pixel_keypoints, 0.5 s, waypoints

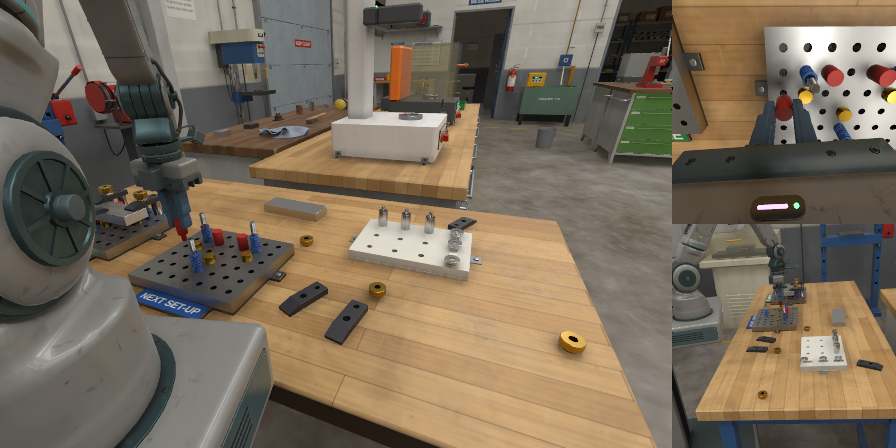R -303 -6 628, 3 90 44, 95 11 -28, 19. Base. Camera 342, -3 -90 -44

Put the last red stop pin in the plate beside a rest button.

R330416510341503505349505514 B500500500
